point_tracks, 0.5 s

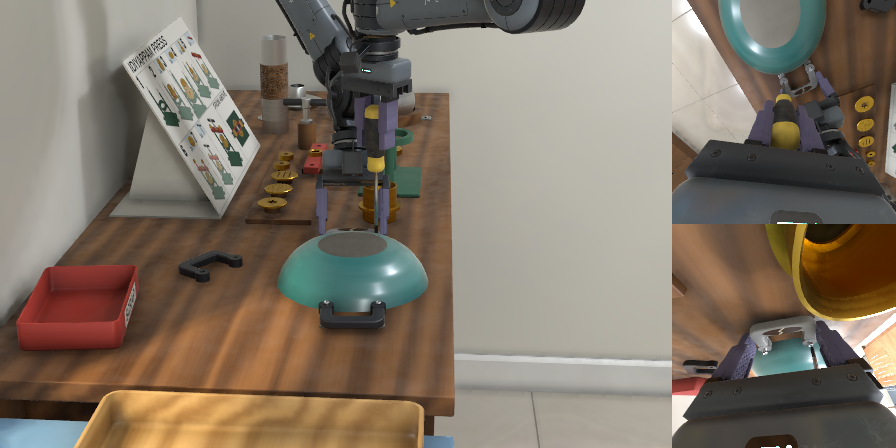R 26 8 1762, -1 99 -17, 100 0 -2, 85. L 60 -128 1680, 0 94 34, -79 -21 58, 30. Base. Camera 643, -1 -94 -35
0: (352.0, 153.4, 1.783)
1: (318.4, 227.7, 1.763)
2: (385.1, 227.9, 1.762)
10: (375.6, 58.3, 1.639)
11: (361.5, 134.8, 1.695)
12: (388.5, 140.2, 1.666)
base: (0.000, 0.000, 0.000)

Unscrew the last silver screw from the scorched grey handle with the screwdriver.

0: (352.1, 153.4, 1.783)
1: (321.7, 227.6, 1.763)
2: (382.0, 227.9, 1.762)
10: (375.4, 58.6, 1.638)
11: (371.1, 136.2, 1.688)
12: (378.4, 139.3, 1.672)
